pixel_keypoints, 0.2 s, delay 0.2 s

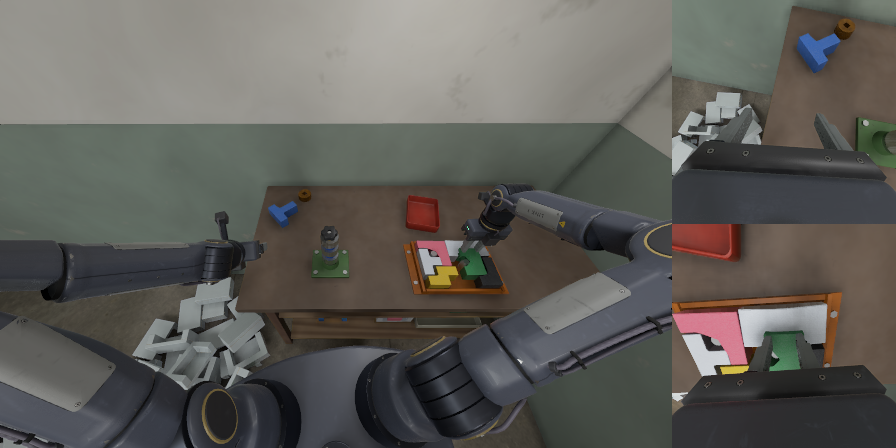R 428 76 754, 0 63 78, 100 -3 2, 33. L -259 70 696, -7 -1 100, 99 -9 7, 90. Camera 700, 0 -63 -77

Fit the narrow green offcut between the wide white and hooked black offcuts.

R650503516623537515639538513 L396542500
